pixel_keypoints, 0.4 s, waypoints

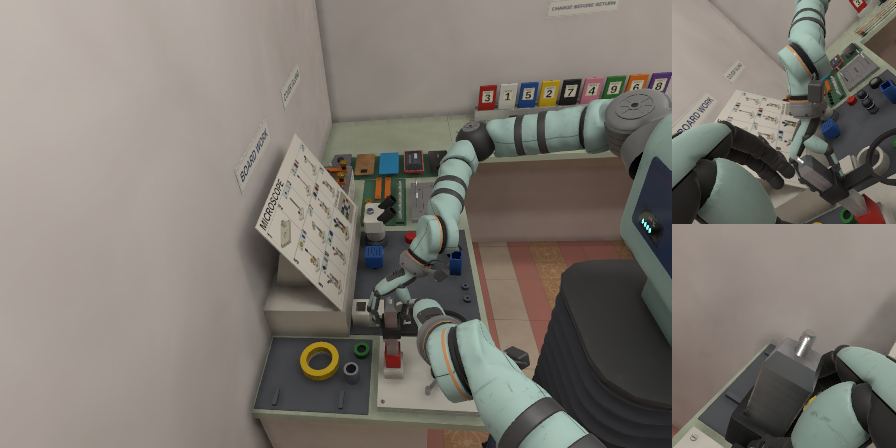R 113 199 857, 8 97 24, -99 5 13, 30, tips 14 18 104, 18 60 105, 4 61 105. L 141 174 653, 5 59 81, 24 78 -59, 40, tips 13 -13 104, 17 -66 106, 4 -66 105. Base. Camera 1681, -12 -78 -62

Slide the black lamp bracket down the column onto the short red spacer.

R552587537563665537547665534t506550467i498463481m500479491 L599614500595690502583640498t500500501i500500500m500500500 B500500500
